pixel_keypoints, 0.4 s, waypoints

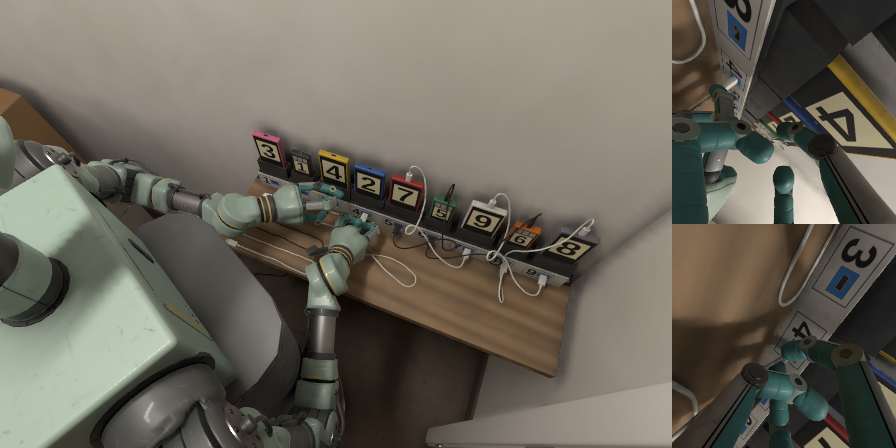R 62 -1 993, 34 -47 81, 17 -82 -54, 18, tips 0 28 99, 11 -1 138, -12 -1 138. L 3 -66 931, 94 -20 29, -27 -94 22, 10, tips 0 0 147, 16 -10 108, -17 -10 109. Base. Camera 1705, -5 -48 -88

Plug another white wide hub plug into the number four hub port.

R509535500522511505527484496t500500500i510510506m491511506 L450471500499446501502467499t500500500i500500501m500500500
